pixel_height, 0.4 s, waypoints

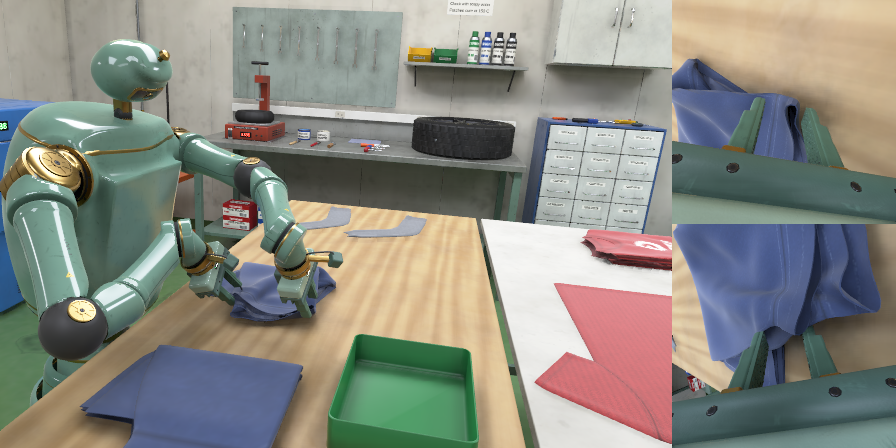R -206 484 1084, 42 74 52, -6 60 -80, 36. L -34 478 1030, 23 85 48, -22 53 -82, 40. Base. Camera 525, 1 28 96, 100 -5 0

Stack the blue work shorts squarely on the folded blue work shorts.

R229289046499500505504 L310298058496500501503 B500500500
